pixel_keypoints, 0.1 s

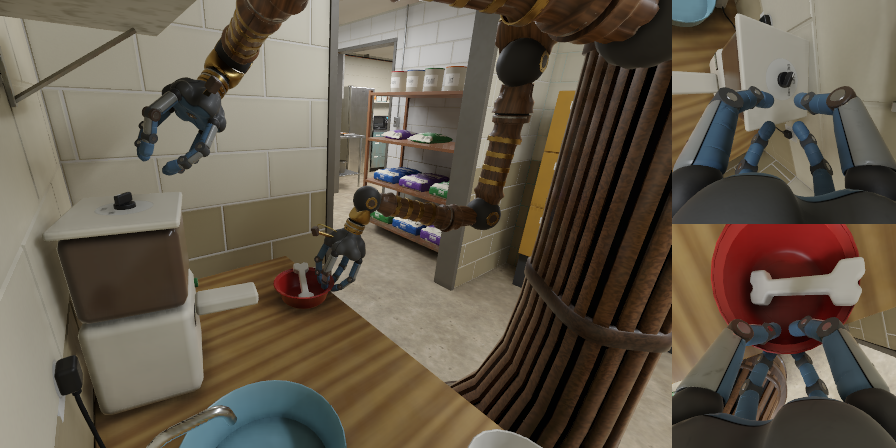R -23 181 986, -40 89 21, 42 -3 91, 22, tips 0 -20 180, 23 0 179, 0 22 179, -22 0 179. L -343 -128 618, -42 86 -29, -9 -35 -93, 47, tips 0 33 179, 33 0 179, 0 -33 178, -33 0 178. Camera 557, 3 -94 -35

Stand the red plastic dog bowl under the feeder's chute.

R507535500490587505494584496t500499500i494500500m500494500r506500500 L358331500314387505333413496t500500500i500500500m500500500r500500500
